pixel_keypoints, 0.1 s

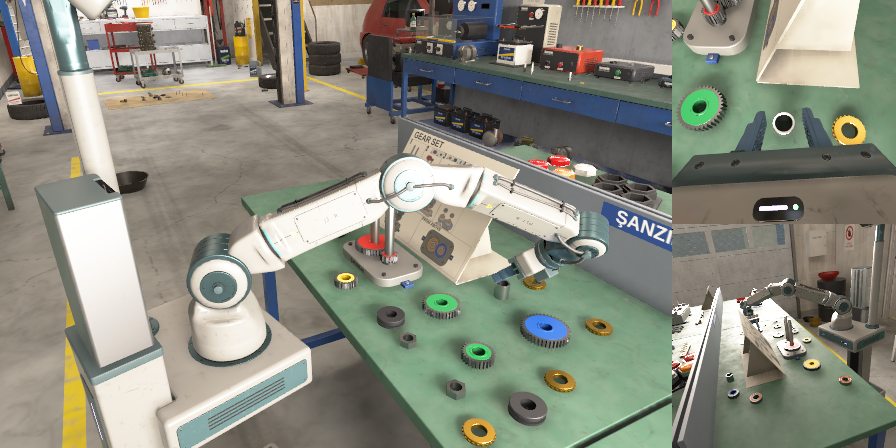R 380 109 1106, -38 40 84, 82 -26 50, 46. Base. Camera 644, -2 -90 -43

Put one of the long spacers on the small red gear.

R704558511
